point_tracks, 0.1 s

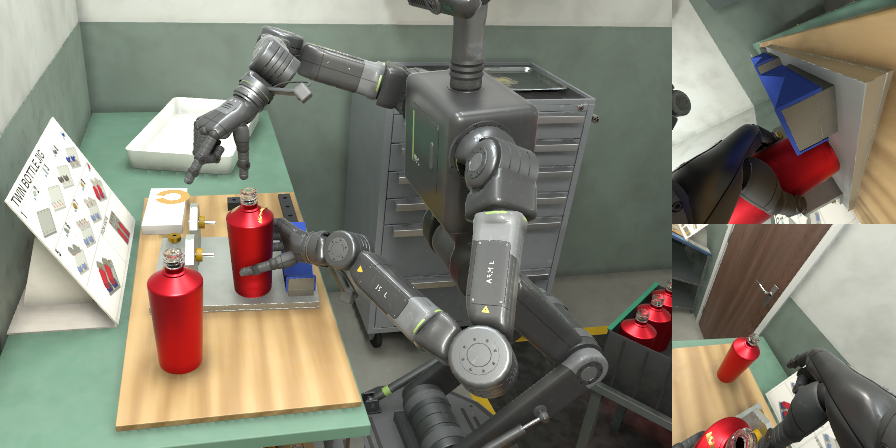R -206 -84 1174, -19 93 32, -67 11 -73, 72, tips 15 -13 123, 15 106 124, 6 44 74, -10 40 66, -22 39 59. L -168 66 1293, -96 26 5, 7 44 -90, 70, tips 17 -3 125, 20 -90 128, 4 -86 126, -13 -87 122, -28 -100 105. Base. Camera 762, 5 -89 -46
0: (226.3, 106.9, 1.136)
1: (237.2, 173.2, 1.207)
2: (194.6, 176.2, 1.140)
3: (0.015, -0.013, 0.123)
4: (0.015, 0.106, 0.124)
5: (0.006, 0.044, 0.074)
6: (-0.010, 0.040, 0.066)
7: (-0.022, 0.039, 0.059)
10: (307.4, 241.3, 1.287)
11: (246.1, 269.1, 1.253)
12: (248.2, 246.6, 1.333)
13: (0.017, -0.003, 0.125)
14: (0.020, -0.090, 0.128)
15: (0.004, -0.086, 0.126)
16: (-0.013, -0.087, 0.122)
17: (-0.028, -0.100, 0.105)
base: (0.000, 0.000, 0.000)

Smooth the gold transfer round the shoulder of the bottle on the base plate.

0: (237.4, 110.7, 1.122)
1: (247.2, 177.2, 1.194)
2: (207.4, 181.8, 1.123)
3: (0.015, -0.012, 0.123)
4: (0.016, 0.106, 0.123)
10: (307.3, 241.4, 1.287)
11: (246.3, 267.5, 1.259)
12: (248.0, 248.5, 1.326)
13: (0.014, -0.054, 0.116)
14: (0.020, -0.066, 0.128)
15: (0.005, -0.064, 0.120)
17: (-0.028, -0.098, 0.105)
